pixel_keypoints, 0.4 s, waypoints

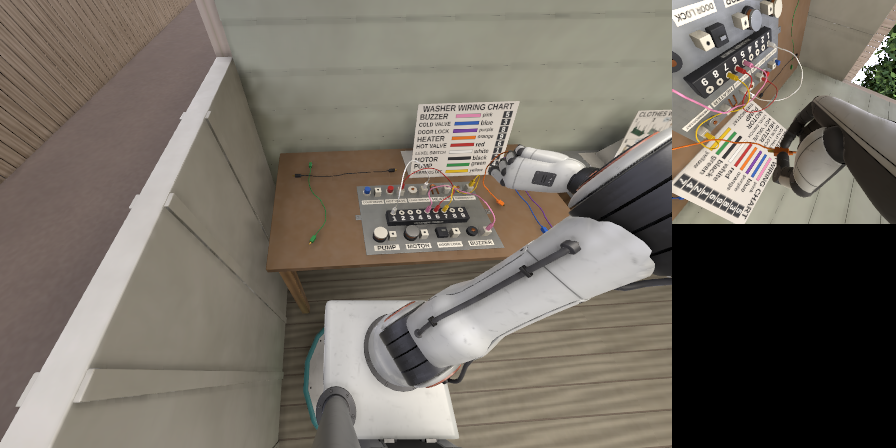R 538 -186 692, 26 -54 80, -96 -7 27, 0, tips 23 49 155, 26 78 158, 9 64 89, -14 62 79, -31 59 72. Base. Head 0 56. Camera 751, 0 -55 -83

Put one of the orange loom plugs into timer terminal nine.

R669470516660450524649448524t506529483i506472480m500500500r500500499l501500500 B500500500
